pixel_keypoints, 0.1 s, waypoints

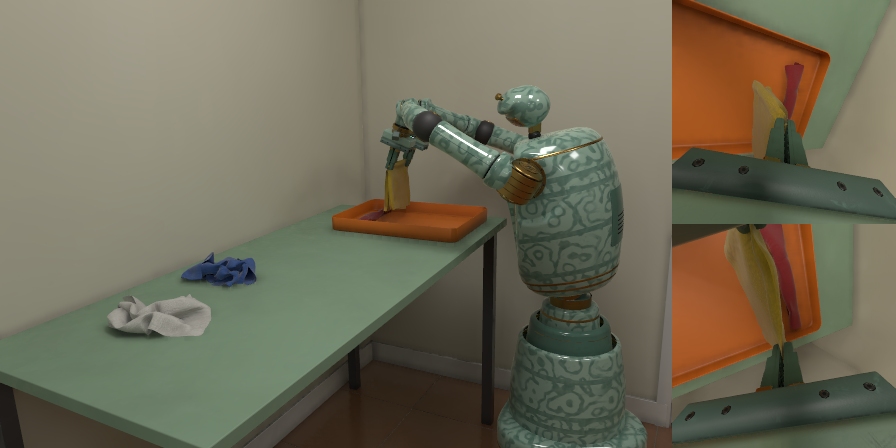R 263 -231 2248, -26 87 42, -81 -43 39, 3. L 193 -208 2136, -26 87 41, -82 -43 39, 3. Base. Camera 548, -5 -97 -24

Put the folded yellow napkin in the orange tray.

R577365504570411504563405505 L562367504547410506554416504 B500500500
